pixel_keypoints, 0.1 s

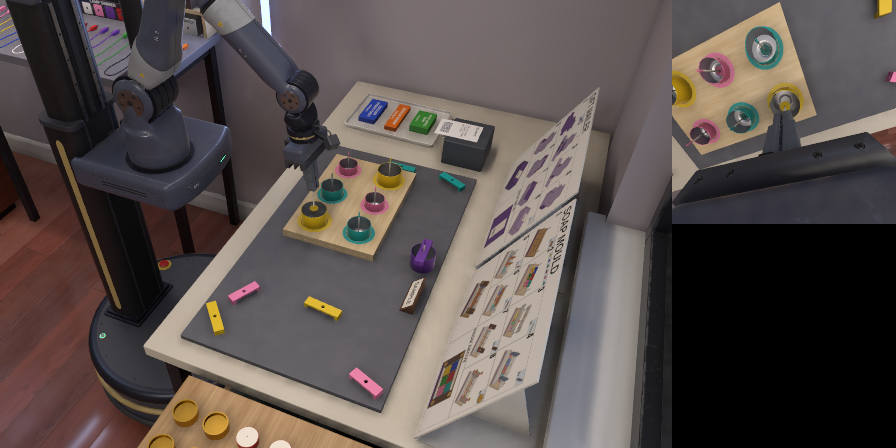R -52 -88 1340, 11 78 62, -47 59 -66, 2. Base. Camera 971, 0 -74 -67

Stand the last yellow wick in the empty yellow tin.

R468371502477438500474444503 B500500500
